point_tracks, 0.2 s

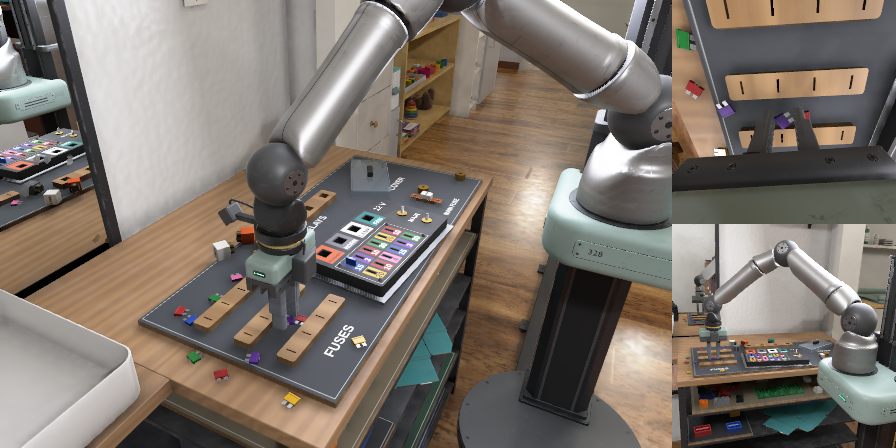R -74 132 747, 0 87 49, 43 -44 78, 23. Base. Camera 521, 0 -87 -49
0: (280.5, 243.2, 0.688)
1: (276.9, 321.7, 0.730)
2: (292.0, 304.6, 0.764)
base: (0.000, 0.000, 0.000)

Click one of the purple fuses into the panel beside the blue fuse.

0: (303.6, 236.1, 0.690)
1: (297.9, 313.8, 0.734)
2: (313.6, 298.9, 0.764)
